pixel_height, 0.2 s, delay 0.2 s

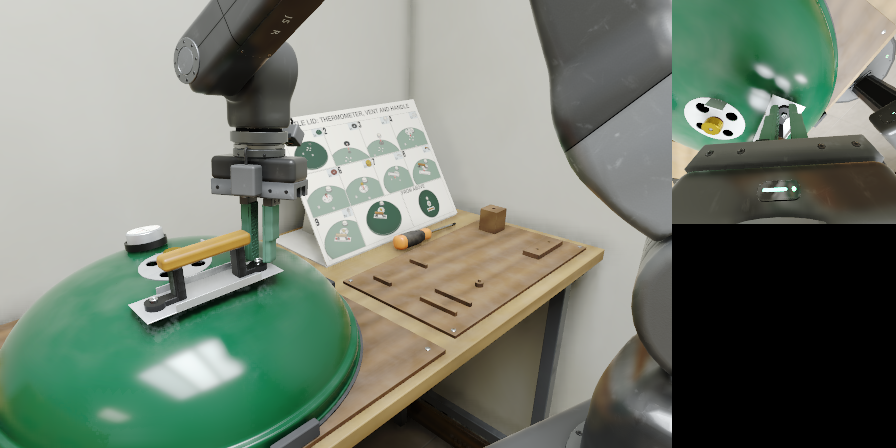R -102 255 571, -4 99 -15, 95 -1 -31, 14. Camera 410, -1 36 93, 100 2 0

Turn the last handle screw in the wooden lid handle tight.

R259250155500492500486
